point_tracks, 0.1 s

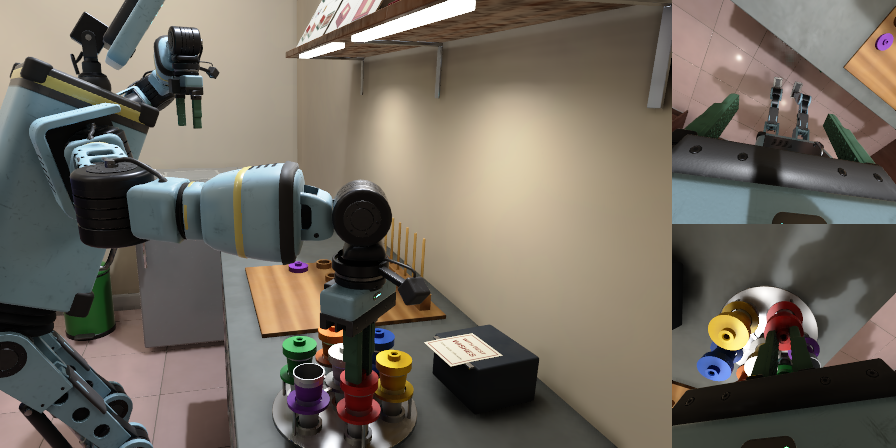R 30 187 659, 0 97 25, -54 21 -81, 16. L -395 -273 1369, -1 97 25, 57 21 -79, 110. Base. Camera 456, 1 -97 -26
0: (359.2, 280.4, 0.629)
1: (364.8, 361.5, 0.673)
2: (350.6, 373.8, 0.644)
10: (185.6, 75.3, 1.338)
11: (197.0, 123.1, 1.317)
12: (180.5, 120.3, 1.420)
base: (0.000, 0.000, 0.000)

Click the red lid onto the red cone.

0: (359.5, 289.1, 0.630)
1: (361.6, 371.7, 0.669)
2: (353.7, 378.7, 0.653)
10: (186.4, 75.6, 1.337)
11: (197.8, 123.5, 1.316)
12: (181.2, 120.6, 1.419)
